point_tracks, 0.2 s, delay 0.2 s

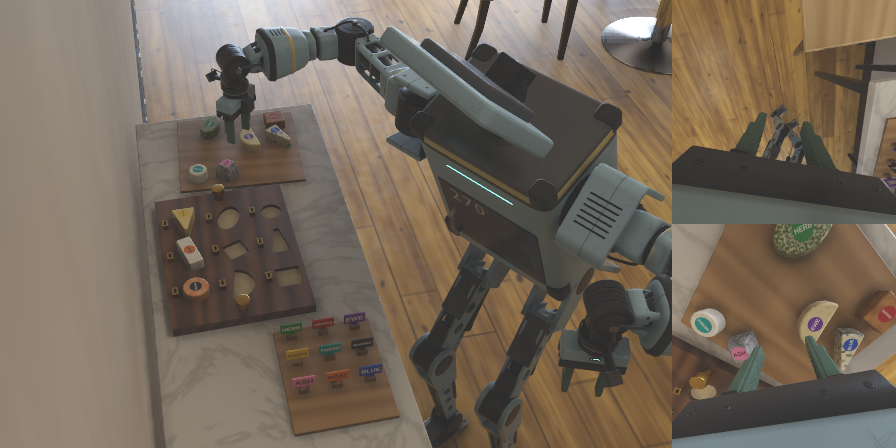R -250 -237 2237, -1 73 68, 47 -60 65, 58. L 438 289 1548, -1 73 68, -99 -12 11, 48. Base. Camera 1441, 1 -73 -68
0: (234.5, 91.8, 2.155)
1: (229.4, 138.9, 2.212)
2: (245.8, 123.0, 2.262)
10: (595.3, 342.0, 1.467)
11: (561.6, 382.6, 1.552)
12: (600.5, 387.8, 1.544)
base: (0.000, 0.000, 0.000)

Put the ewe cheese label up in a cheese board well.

0: (243.0, 83.5, 2.193)
1: (232.0, 126.0, 2.262)
2: (259.7, 118.5, 2.287)
10: (595.2, 341.9, 1.467)
11: (561.5, 382.5, 1.552)
12: (600.4, 387.8, 1.544)
